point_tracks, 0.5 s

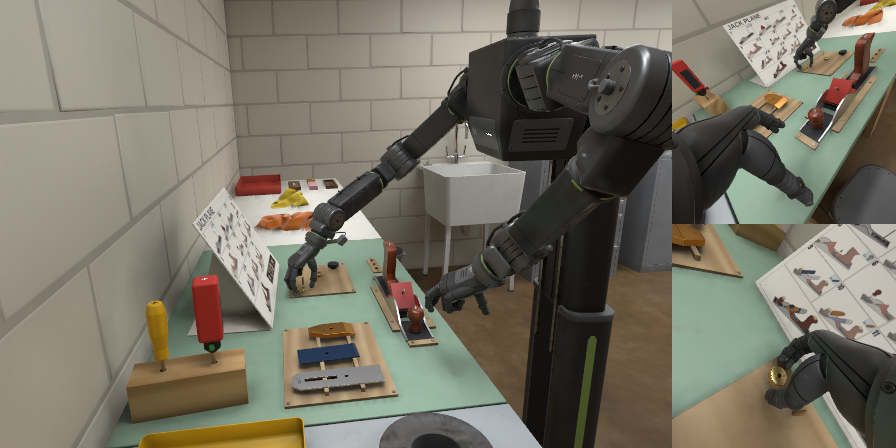R -89 169 1210, 3 96 27, -85 17 -51, 38, tips 13 14 104, 20 65 105, 6 64 105, -8 33 56, -18 33 50. L 234 160 852, 15 79 59, 95 5 -30, 81, tips 12 11 103, 20 -88 105, 5 -89 105, -8 -34 55, -18 -32 50. Base. Camera 1357, -3 -96 -27
0: (300.0, 243.3, 1.178)
1: (311.6, 282.7, 1.224)
2: (292.9, 287.8, 1.195)
3: (0.013, 0.014, 0.104)
4: (0.020, 0.065, 0.105)
5: (0.006, 0.064, 0.105)
6: (-0.008, 0.033, 0.056)
7: (-0.018, 0.033, 0.050)
10: (457.7, 260.1, 0.781)
11: (484.5, 309.3, 0.837)
12: (430.2, 303.9, 0.868)
13: (0.012, 0.011, 0.103)
14: (0.020, -0.088, 0.105)
15: (0.005, -0.089, 0.105)
16: (-0.008, -0.034, 0.055)
17: (-0.018, -0.032, 0.050)
base: (0.000, 0.000, 0.000)

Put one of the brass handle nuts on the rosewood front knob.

0: (300.0, 244.6, 1.178)
1: (310.2, 284.3, 1.223)
2: (294.3, 288.6, 1.198)
3: (0.013, 0.019, 0.104)
4: (0.020, 0.060, 0.105)
5: (0.006, 0.060, 0.105)
6: (-0.008, 0.033, 0.055)
7: (-0.017, 0.033, 0.050)
10: (457.8, 260.0, 0.782)
11: (484.6, 309.3, 0.837)
12: (430.3, 303.8, 0.868)
13: (0.012, 0.010, 0.103)
14: (0.020, -0.089, 0.105)
